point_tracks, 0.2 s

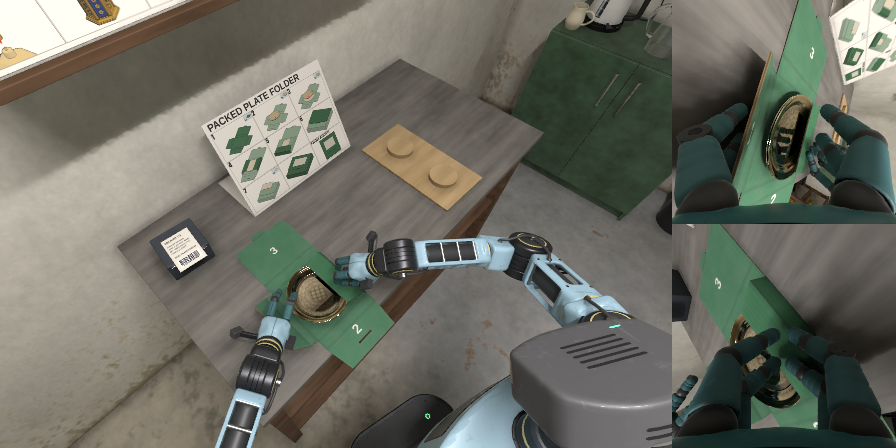R 17 134 974, -55 29 79, 83 32 46, 6, tips 18 -11 131, 19 11 131, -19 9 129, -19 -11 131. L -128 213 909, 8 -33 94, 19 -92 -34, 75, tips 19 46 131, 19 -46 131, -19 -49 131, -19 46 131. Base. Camera 1745, 0 -56 -83
0: (370.2, 265.1, 0.879)
1: (337.4, 273.0, 0.968)
2: (345.6, 275.5, 0.980)
3: (0.018, -0.011, 0.131)
4: (0.019, 0.011, 0.131)
5: (-0.019, 0.009, 0.129)
6: (-0.019, -0.011, 0.131)
10: (270.1, 341.4, 0.796)
11: (285.1, 293.6, 0.893)
12: (279.6, 326.3, 0.925)
13: (0.019, 0.046, 0.131)
14: (0.019, -0.046, 0.131)
15: (-0.019, -0.049, 0.131)
16: (-0.019, 0.046, 0.131)
base: (0.000, 0.000, 0.000)

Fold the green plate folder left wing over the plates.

0: (369.7, 266.8, 0.889)
1: (337.8, 274.5, 0.978)
2: (346.0, 276.9, 0.990)
4: (0.019, 0.011, 0.132)
5: (-0.019, 0.055, 0.133)
10: (274.0, 334.2, 0.797)
11: (288.1, 286.7, 0.892)
12: (282.8, 319.8, 0.926)
13: (0.019, 0.045, 0.131)
15: (-0.019, -0.046, 0.131)
base: (0.000, 0.000, -0.001)
